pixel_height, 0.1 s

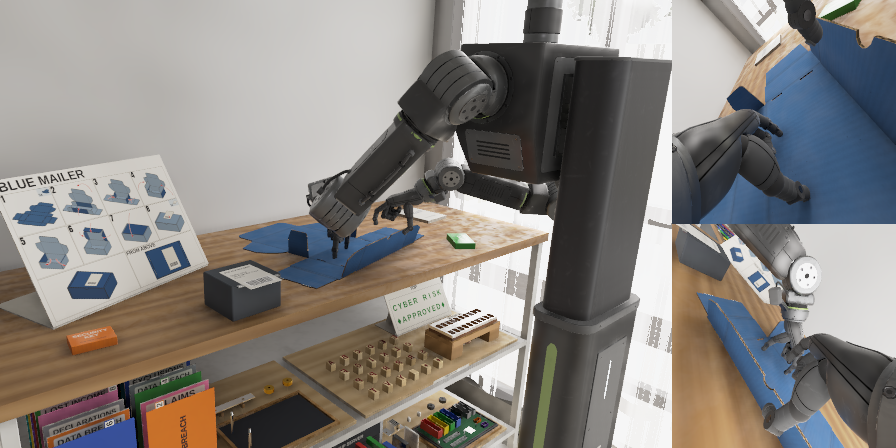R 150 397 1372, -24 97 5, -95 -25 17, 43, tips 13 3 98, 13 80 99, 5 37 62, -8 34 55, -18 33 50. L 23 474 1412, 0 100 0, -36 0 -93, 50, tips 12 3 104, 13 -83 104, 5 -37 63, -8 -34 55, -17 -33 50. Base. Camera 487, 1 27 96, 100 -2 0

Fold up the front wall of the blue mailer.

R388214116499482489499t500500499i500497500m500500500r500500500l500500500 L339253001500500500485t500490500i499509501m500500500r500500500l499500500 B500500500
